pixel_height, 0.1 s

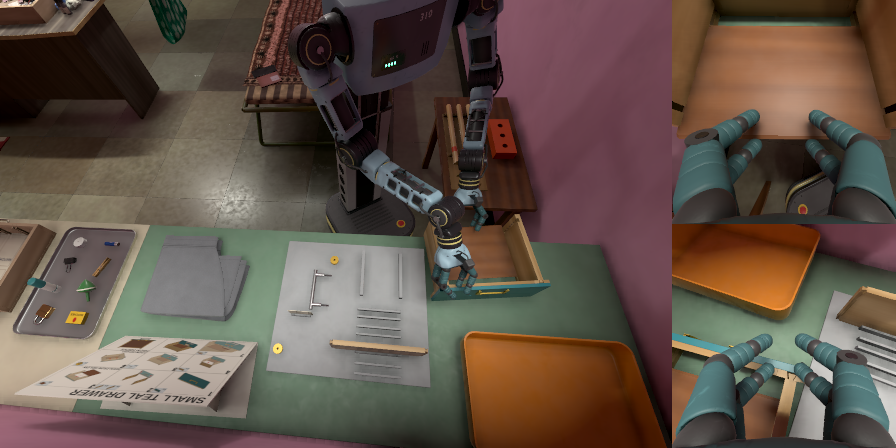R 272 810 229, 20 74 -65, -96 0 -29, 22, tips 18 -19 131, 19 19 131, -19 19 131, -19 -19 131. L 378 918 472, 3 77 -64, -100 0 -4, 50, tips 19 33 131, 19 -33 131, -19 -33 131, -19 33 131. Base. Camera 947, -5 88 47, 100 6 0

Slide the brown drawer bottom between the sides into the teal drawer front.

R454288129501500500501t500500500i500500500m500499501r500500501 L466232029500500500501i500500500m500500500r500501501 B500500500
